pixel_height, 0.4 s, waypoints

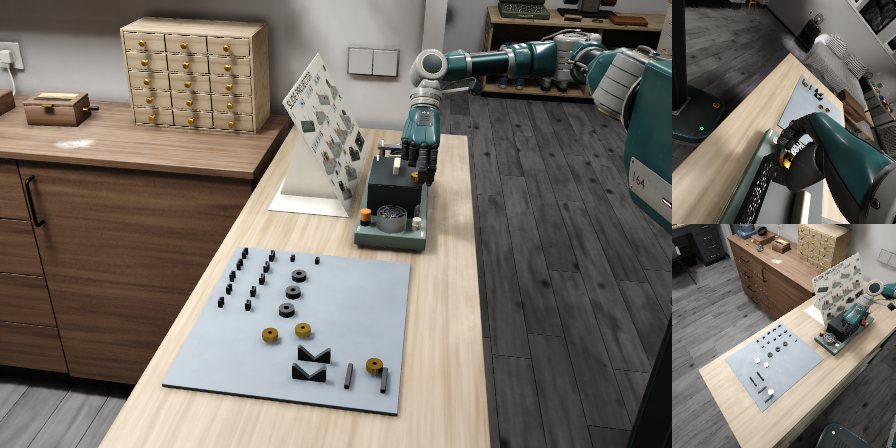R 200 559 1216, -2 100 -1, -13 -1 -99, 33, tips 15 23 124, 24 70 125, 6 71 125, -10 40 62, -21 39 57. Base. Camera 695, 1 49 87, 100 -2 0

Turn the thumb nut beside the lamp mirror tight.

R422170138500500500501t500500500i500500500m500500500r500500503l500500502 B500500500
